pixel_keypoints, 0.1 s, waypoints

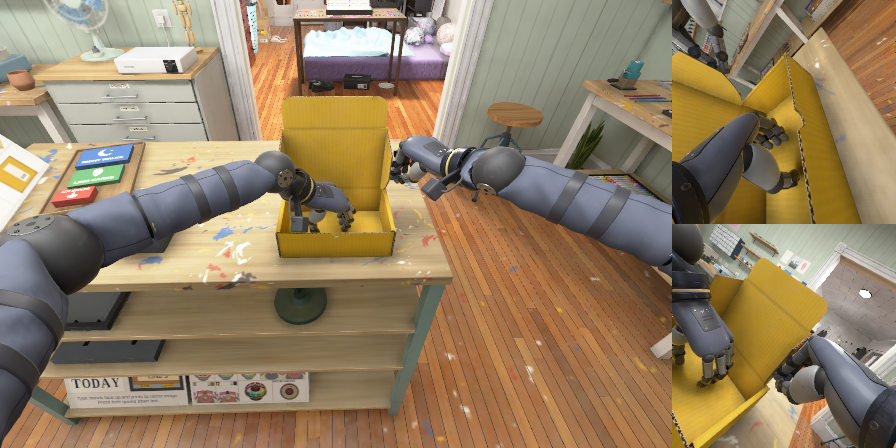R 125 -101 658, -29 32 90, -45 -88 17, 0, tips 13 40 123, 22 48 125, 4 50 125, -13 51 122, -27 53 109. L -13 8 720, -5 56 83, -95 23 -22, 48, tips 15 -16 124, 21 -78 125, 4 -79 125, -12 -79 122, -27 -81 109. Base. Head -1 42. Camera 503, 0 -75 -66

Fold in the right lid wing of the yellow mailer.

R571388498547433507544420506t501504500i500502500m500500500r500500500l500500500 L497467524476520517509509522t504505501i503485500m500501500r500500500l500500500 B500500499 E504500
